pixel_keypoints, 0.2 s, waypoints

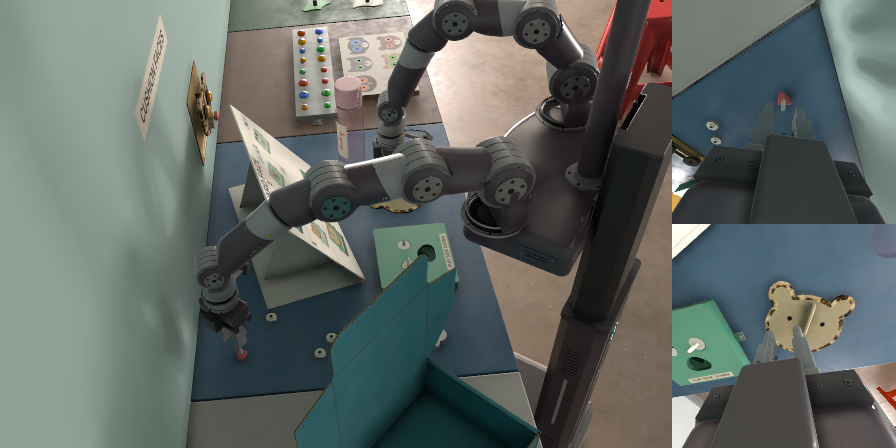R 145 -118 1737, 7 71 70, -1 -70 71, 26. L -218 241 1418, 6 71 70, -82 -36 44, 28. Base. Camera 1229, -6 -71 -70

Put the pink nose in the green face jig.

R554375500 L388619504 B500500500
